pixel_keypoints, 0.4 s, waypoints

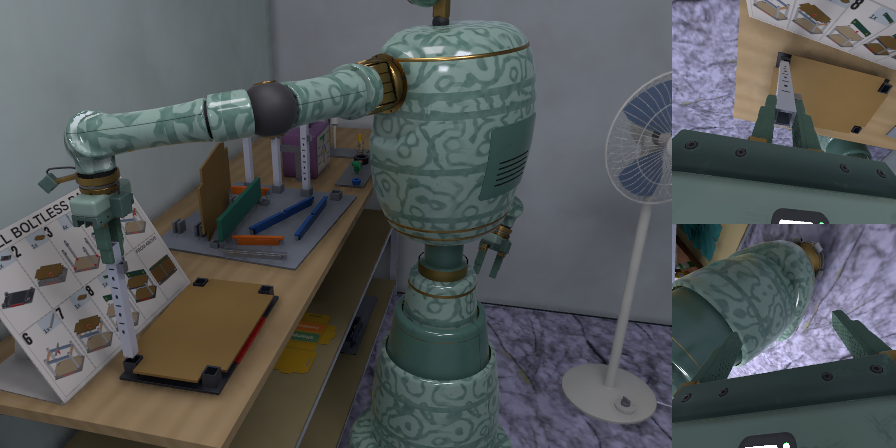R 465 150 1950, -33 94 5, 62 18 77, 110. L -390 51 1089, 2 91 42, 24 -41 88, 20. Base. Camera 1566, -2 -91 -42

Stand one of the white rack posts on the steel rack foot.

R660516500 L267461509282552500276560516 B500500500
